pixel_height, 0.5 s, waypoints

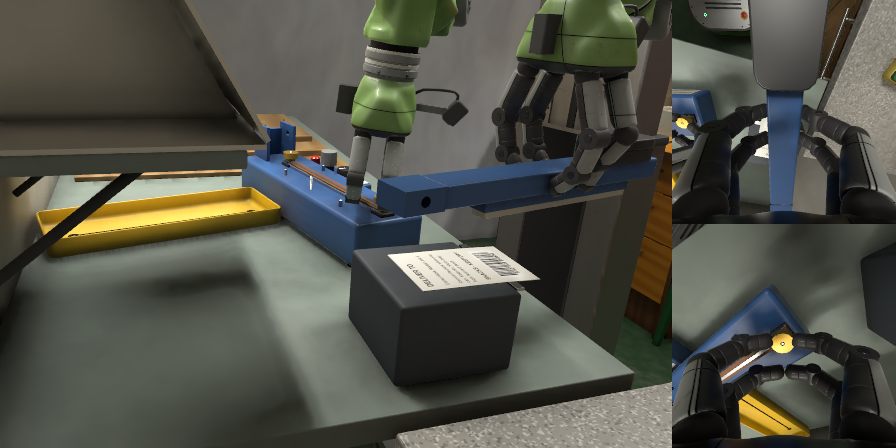R 49 219 661, -9 100 1, -10 0 -100, 17, tips 19 -17 131, 18 15 131, -18 8 128, -18 -8 128. L 203 132 517, 0 100 0, 52 0 -86, 29, tips 18 22 146, 18 -23 146, -18 -23 146, -18 22 146. Base. Camera 292, 2 35 94, 100 -5 0

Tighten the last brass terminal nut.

R370201073500567500502t500499500i500502500m500502500r500498500 L551169161500500500485t500467483i501546472m501546472r501454471 B500500500
